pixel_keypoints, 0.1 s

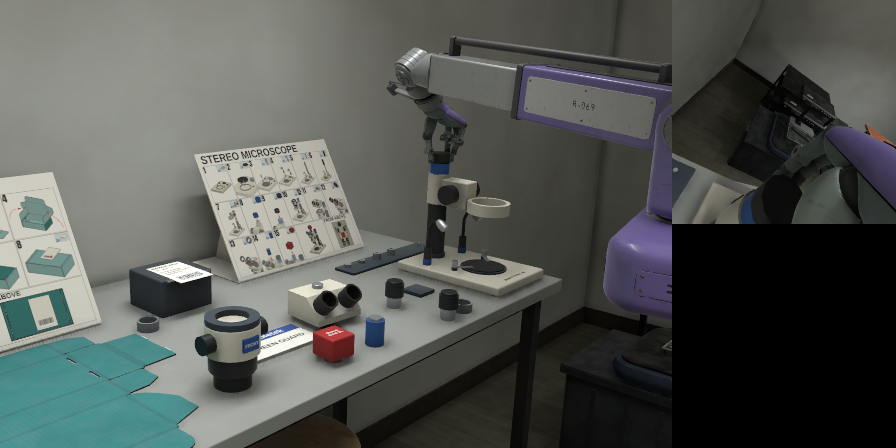R 243 -158 1738, -4 97 25, 82 -11 56, 39, tips 15 19 122, 24 73 123, 7 73 123, -8 29 70, -16 31 60. Base. Camera 530, 3 -97 -24

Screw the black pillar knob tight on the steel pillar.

R606318501593396508612397493t501504499i500498501m500498500r500501500l500500500 B500500500
